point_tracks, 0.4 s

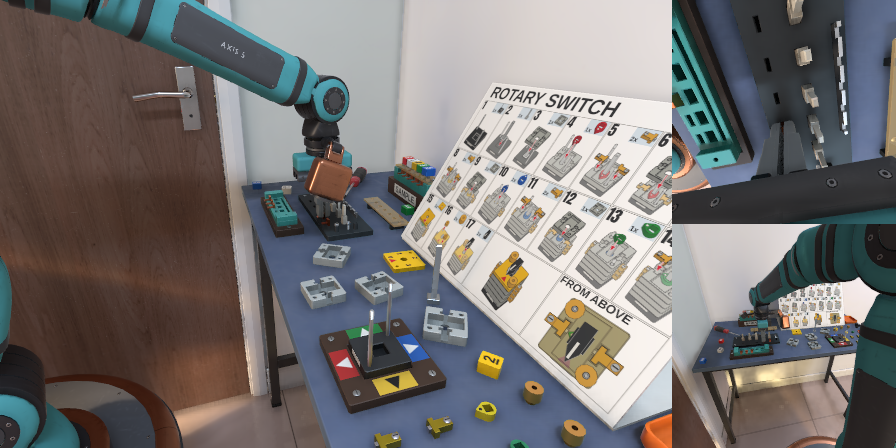R -27 -29 831, 0 92 40, 95 -13 28, 3. Camera 1119, 0 -91 -40
0: (321.1, 152.5, 0.783)
1: (316.9, 209.9, 0.828)
2: (327.4, 208.6, 0.834)

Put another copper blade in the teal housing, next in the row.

0: (318.4, 141.5, 0.775)
1: (315.0, 199.9, 0.820)
2: (324.3, 198.9, 0.826)
